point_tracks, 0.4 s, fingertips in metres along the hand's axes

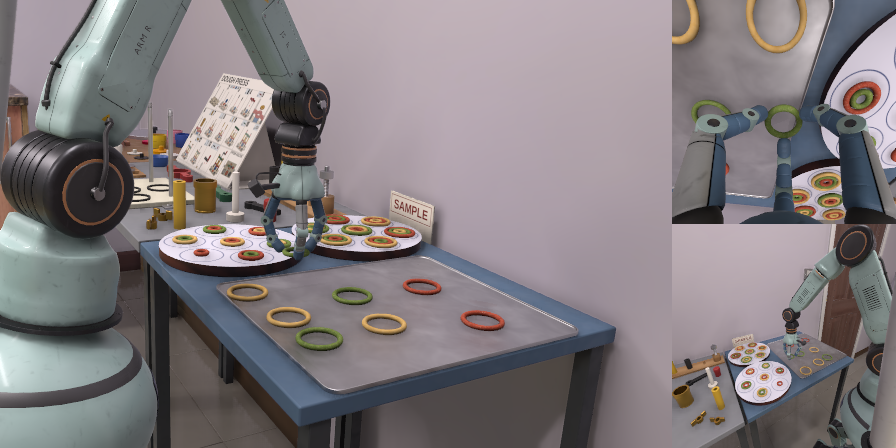R -71 40 1182, -5 96 26, -22 -27 94, 43, tips 0 -30 146, 25 14 146, -27 15 147. Base. Camera 419, 5 -96 -26
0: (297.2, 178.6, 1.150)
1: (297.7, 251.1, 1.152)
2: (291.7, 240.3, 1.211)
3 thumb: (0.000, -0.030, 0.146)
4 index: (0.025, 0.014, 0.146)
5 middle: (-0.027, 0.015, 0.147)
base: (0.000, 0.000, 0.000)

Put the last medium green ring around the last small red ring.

0: (245.0, 171.8, 1.183)
1: (244.7, 241.1, 1.192)
2: (242.1, 233.2, 1.237)
3 thumb: (0.000, -0.028, 0.146)
4 index: (0.021, 0.012, 0.145)
5 middle: (-0.023, 0.013, 0.146)
